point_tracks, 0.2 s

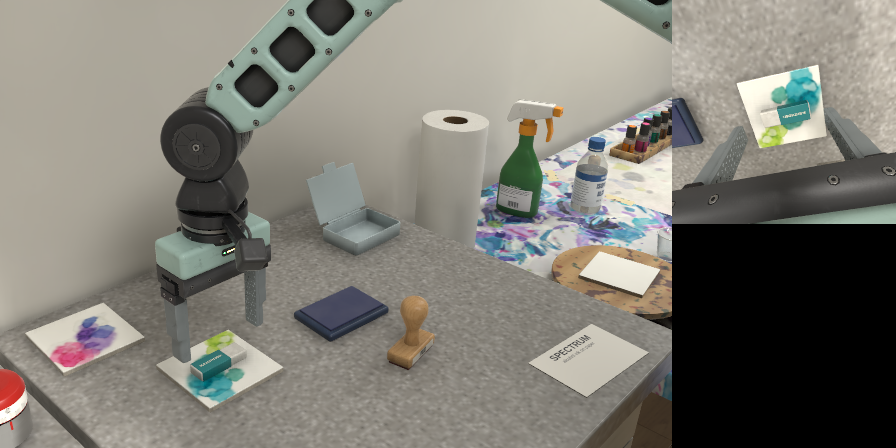R -126 114 805, -2 90 44, -70 30 -65, 87. Camera 515, 2 -90 -44
0: (212.9, 229.6, 0.752)
1: (256.4, 310.6, 0.839)
2: (176.6, 349.6, 0.770)

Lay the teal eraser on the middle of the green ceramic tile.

0: (229.3, 185.9, 0.729)
1: (272.3, 273.8, 0.816)
2: (191.6, 310.7, 0.747)
